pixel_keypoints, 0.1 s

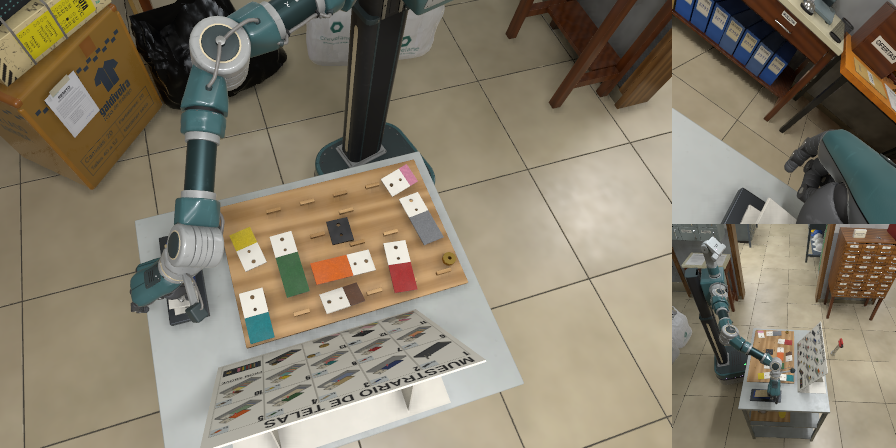R -330 155 885, -4 42 91, -96 23 -15, 47, tips 12 5 123, 15 89 124, 6 44 74, -10 40 66, -21 39 60. Base. Camera 946, 3 -43 -90

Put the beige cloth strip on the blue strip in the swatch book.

R310583482347606484315618484t503500500m500500500r500500500l501500500 B500500500
